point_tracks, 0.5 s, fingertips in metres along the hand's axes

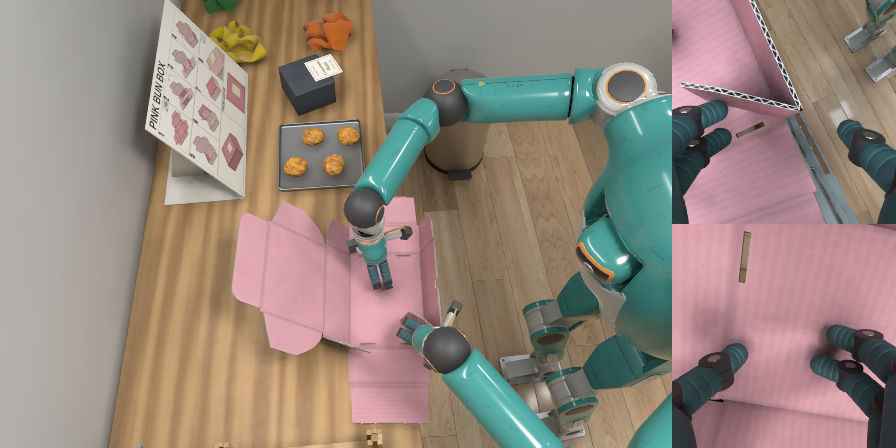R 87 94 1240, 16 52 84, 23 81 -54, 52, tips 0 -36 145, 12 39 146, -12 27 144. L 182 228 1116, 6 15 99, 87 47 -12, 80, tips 0 49 146, 12 -49 146, -12 -48 146. Base. Camera 1115, -5 -54 -84
0: (369.6, 239.3, 1.139)
1: (371.4, 253.2, 1.260)
2: (380.3, 281.7, 1.221)
3 thumb: (0.000, -0.036, 0.145)
4 index: (0.012, 0.039, 0.146)
5 middle: (-0.012, 0.027, 0.144)
10: (437.2, 345.1, 0.998)
11: (453.4, 354.7, 1.110)
12: (406.8, 328.7, 1.122)
13 thumb: (0.000, 0.049, 0.146)
14 index: (0.012, -0.049, 0.146)
15 middle: (-0.012, -0.048, 0.146)
base: (0.000, 0.000, 0.000)

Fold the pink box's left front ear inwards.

0: (370.0, 243.6, 1.154)
1: (371.8, 251.8, 1.280)
2: (382.9, 287.8, 1.232)
3 thumb: (0.000, -0.042, 0.146)
5 middle: (-0.012, 0.054, 0.148)
10: (435.0, 357.7, 0.985)
11: (451.9, 366.1, 1.097)
12: (404.5, 339.6, 1.110)
